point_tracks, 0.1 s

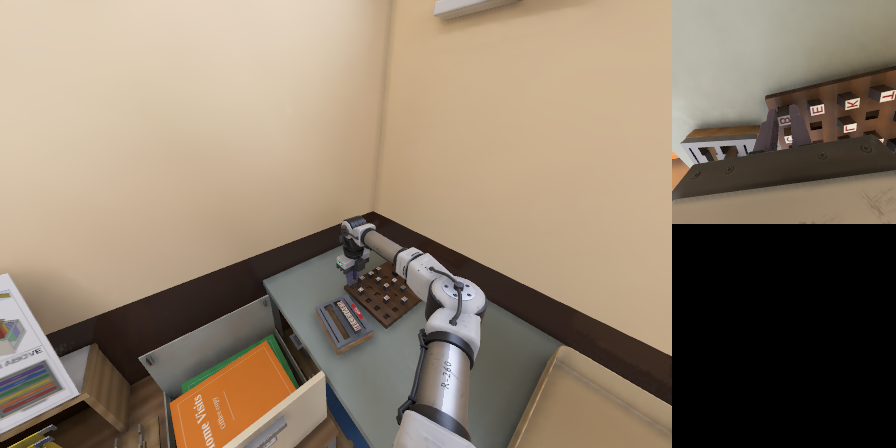R 60 204 815, 1 87 50, 80 -31 52, 17. Base. Camera 1424, 0 -87 -49
0: (352.4, 252.8, 0.755)
1: (347.6, 281.5, 0.805)
2: (355.3, 277.0, 0.824)
base: (0.000, 0.000, 0.000)

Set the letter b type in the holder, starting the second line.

0: (352.4, 247.1, 0.734)
1: (349.3, 275.8, 0.789)
2: (353.6, 273.4, 0.799)
